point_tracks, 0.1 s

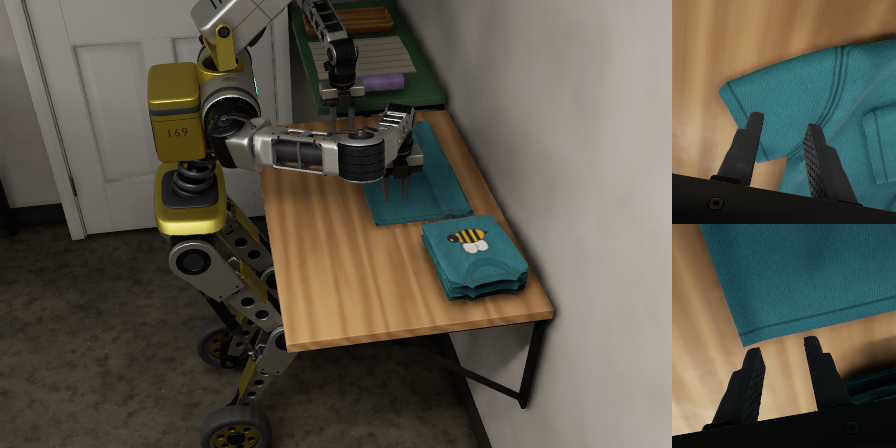R 139 -69 1835, 0 78 63, 99 -11 13, 33. L 16 -264 2069, 1 78 63, 99 -11 12, 34. Base. Camera 1186, 0 -78 -63
0: (396.4, 150.9, 1.759)
1: (383.0, 194.7, 1.831)
2: (405.2, 192.4, 1.838)
10: (341.1, 82.9, 1.993)
11: (351.2, 122.2, 2.073)
12: (331.1, 124.2, 2.066)
base: (0.000, 0.000, 0.000)

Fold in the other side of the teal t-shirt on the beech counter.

0: (388.9, 154.3, 1.762)
1: (375.6, 198.0, 1.834)
2: (397.9, 195.7, 1.841)
10: (331.7, 88.4, 1.991)
11: (342.0, 127.6, 2.071)
12: (321.9, 129.4, 2.064)
